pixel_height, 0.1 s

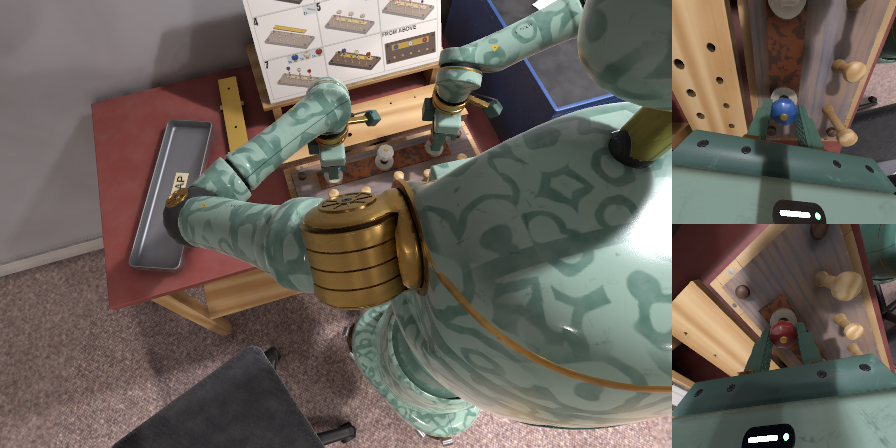R 200 796 535, -1 100 0, -8 0 -100, 33. L -28 795 466, 1 100 0, 9 0 -100, 33. Base. Camera 865, -2 92 38, 100 3 0

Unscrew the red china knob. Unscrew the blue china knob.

R436137070501446500467 L332165070499445502468 B500500500
